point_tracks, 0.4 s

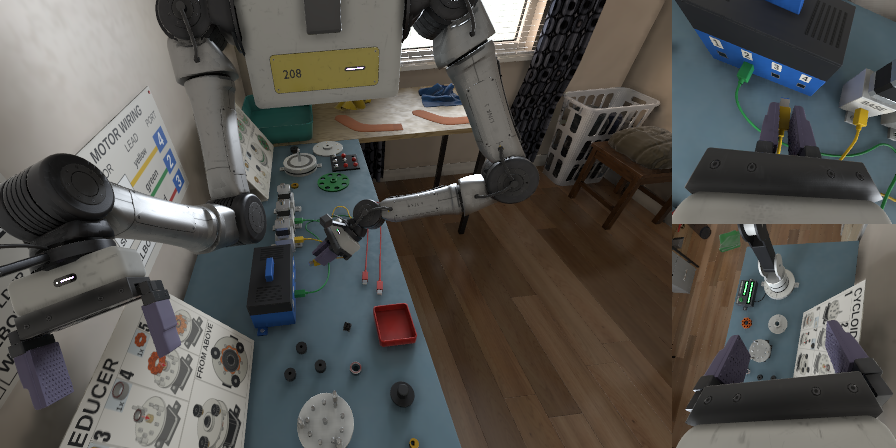R -217 135 310, 38 92 -8, -91 36 -20, 94. L -40 88 865, -73 64 21, -32 -61 73, 15. Base. Camera 1480, -5 -75 -66
0: (72.0, 247.2, 0.320)
1: (170.7, 337.2, 0.322)
2: (45.9, 389.8, 0.298)
10: (353.4, 227.0, 0.840)
11: (318.3, 251.3, 0.878)
12: (322.0, 260.1, 0.853)
base: (0.000, 0.000, 0.000)

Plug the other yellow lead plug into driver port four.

0: (71.7, 247.2, 0.320)
1: (170.5, 337.1, 0.322)
2: (45.8, 389.9, 0.298)
10: (345.3, 238.1, 0.846)
11: (311.0, 258.0, 0.895)
12: (311.4, 263.3, 0.879)
